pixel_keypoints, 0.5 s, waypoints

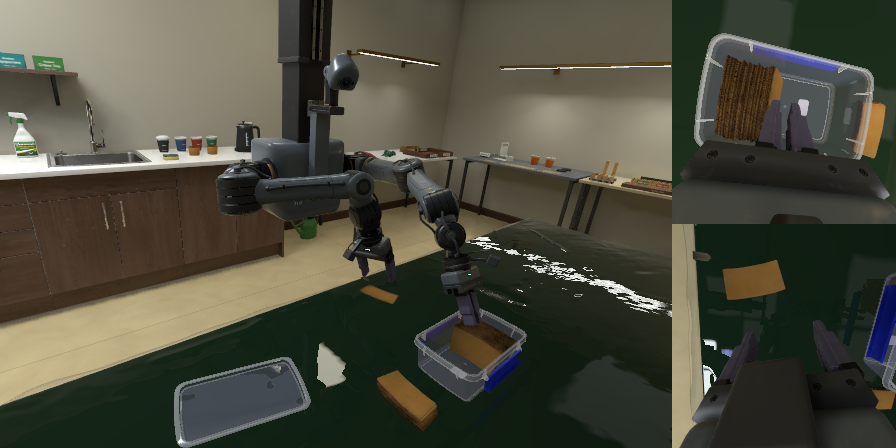R 123 144 1018, 23 83 51, 82 12 -56, 76. L 330 231 851, 23 97 -10, -77 12 -63, 12. Base. Camera 606, 6 -94 -34

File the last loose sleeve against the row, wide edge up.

R539519583525574533553566604 L622560494 B500500500
